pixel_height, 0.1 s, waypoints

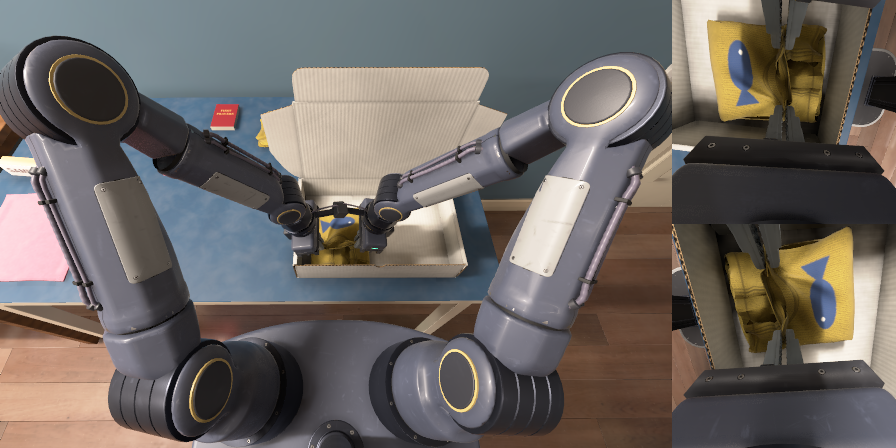R 57 695 346, -22 97 8, 0 -8 100, 6. L -42 683 334, 23 97 9, 1 9 -100, 5. Base. Head 0 60. Camera 737, 0 87 49, 100 0 0

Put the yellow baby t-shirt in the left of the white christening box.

R358242039501501500512 L318243053500499500502 B500499500 E497499
